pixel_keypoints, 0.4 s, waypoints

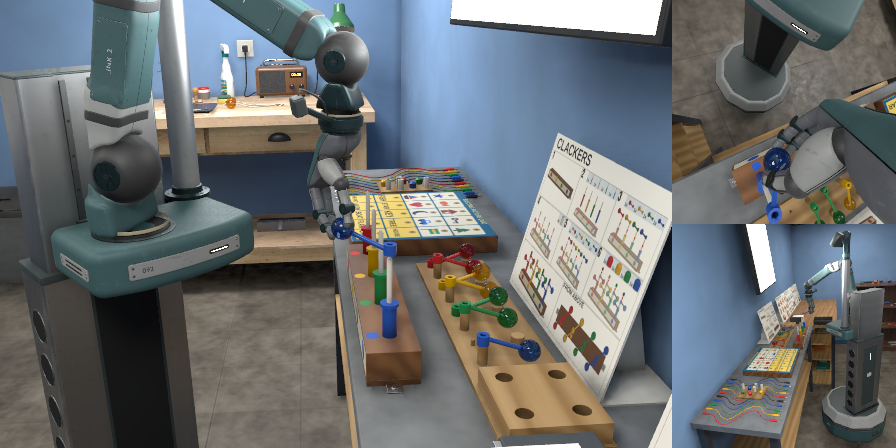R 8 2 986, 28 93 -23, -40 33 85, 26, tips 15 25 124, 24 65 126, 6 66 125. Base. Camera 541, -2 -95 -32

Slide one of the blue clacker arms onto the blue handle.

R482402504509508511500518498t503528491i498485495m500488495 B500500500
